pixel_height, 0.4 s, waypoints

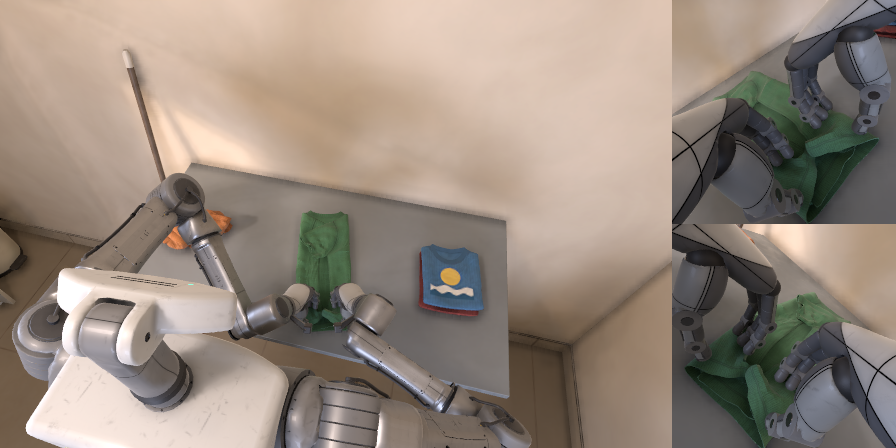R 24 1066 519, -14 99 0, -31 -4 95, 35, tips 14 25 134, 25 77 135, 7 77 135, -11 77 132. L -64 1066 516, 15 99 -1, -31 4 -95, 36, tips 14 -25 134, 25 -77 135, 7 -77 135, -11 -77 131. Base. Camera 1104, 1 79 62, 100 -1 0

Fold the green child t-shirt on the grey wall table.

R340314021500500499501t500500500i500501500m500500500r500500500 L308314022500500502501t499500500i500500500m500500500r500500500 B500500500
